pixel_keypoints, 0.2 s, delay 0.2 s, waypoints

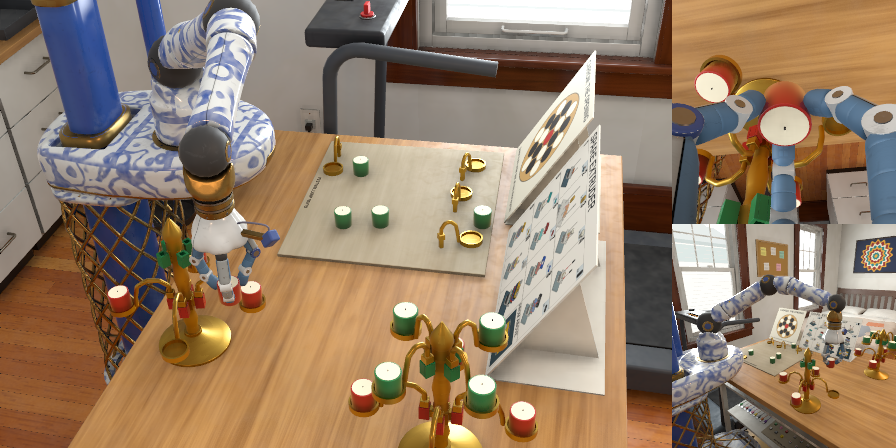R -173 98 1361, 6 80 59, -79 40 -46, 31, tips 0 -23 147, 21 12 147, -21 12 146. Base. Camera 1050, -6 -81 -58

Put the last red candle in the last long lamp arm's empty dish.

R331556499355636495333649501t500509497i488492495m511494495 B500500500
